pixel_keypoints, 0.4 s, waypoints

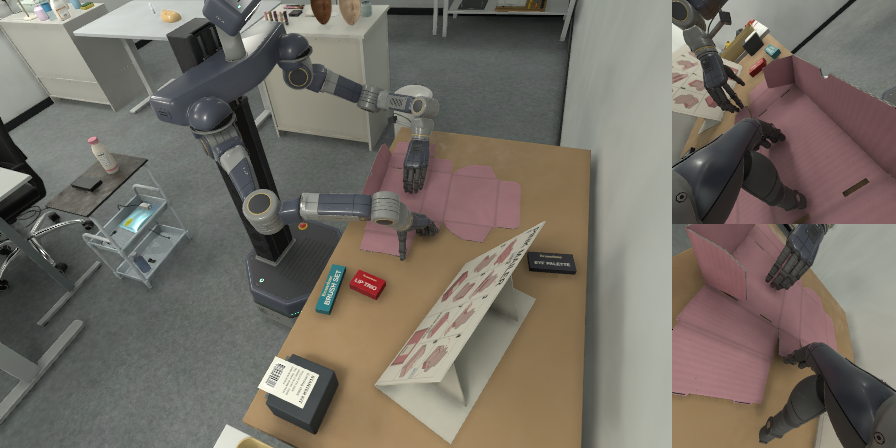R 220 56 1127, 22 78 58, 61 -58 55, 96, tips 15 -12 123, 20 99 126, 4 107 126, -13 107 121, -28 105 102. L 257 -151 1340, 14 69 71, 36 -71 61, 87, tips 15 3 125, 21 -96 126, 4 -102 125, -12 -98 122, -27 -97 106. Base. Camera 1694, -13 -68 -72

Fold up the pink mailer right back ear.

R574453491568520507587480498t500501500i503515495m500500499r500500500l501499500 L574394510577424506571449514t500496501i500501500m500505501r500500500l500499499 B500500500
